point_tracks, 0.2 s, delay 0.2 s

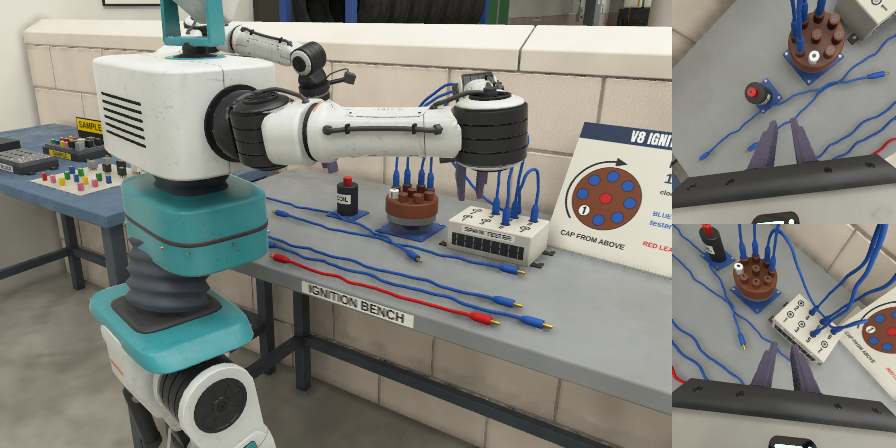R 270 -65 1196, 13 60 79, 99 -11 -8, 25. L -15 -142 1422, 17 84 52, 41 42 -81, 25. Base. Camera 521, -1 -94 -34
0: (472.1, 149.2, 1.101)
1: (458.0, 192.2, 1.198)
2: (480.4, 189.7, 1.194)
10: (319.4, 117.1, 1.359)
11: (332.5, 166.9, 1.404)
12: (325.0, 160.6, 1.440)
base: (0.000, 0.000, 0.000)

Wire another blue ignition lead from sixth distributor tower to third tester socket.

0: (440.6, 139.2, 1.154)
1: (432.1, 194.3, 1.217)
2: (453.0, 189.9, 1.221)
10: (310.5, 118.8, 1.430)
11: (305.5, 168.7, 1.461)
12: (303.9, 162.4, 1.501)
